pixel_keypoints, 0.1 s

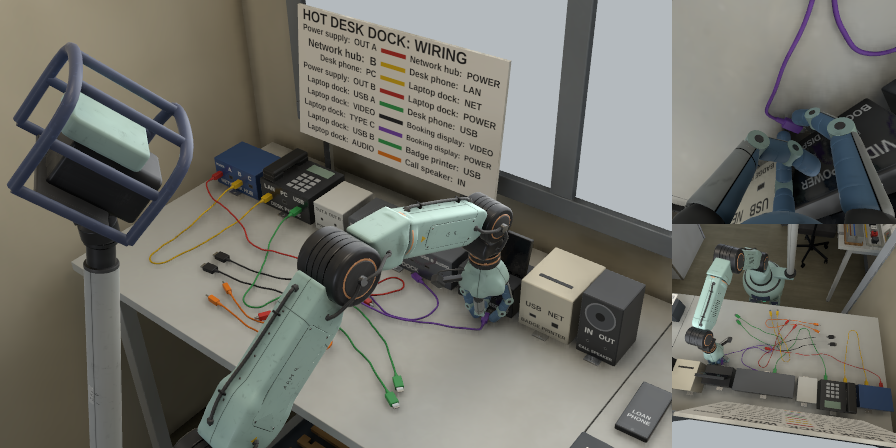R 291 184 1711, 9 78 62, 39 -60 70, 29, tips 0 28 103, 17 10 146, -17 9 147. Base. Camera 1179, -7 -81 -58

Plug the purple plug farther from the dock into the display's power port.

R646571501642649502648628499t500500499i499500500m500500500 B500500500
